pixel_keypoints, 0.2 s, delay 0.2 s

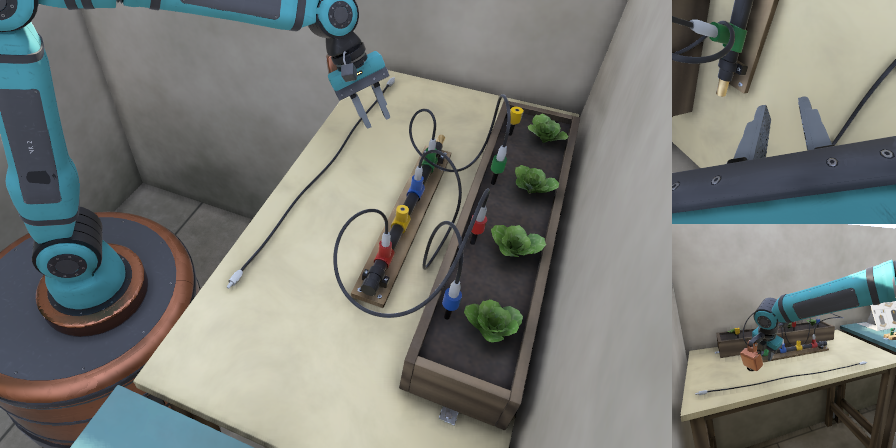R 84 -223 1122, 41 77 48, -90 43 8, 32. Camera 762, 0 -68 -74

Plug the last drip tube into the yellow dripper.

R521235558548293578526301588
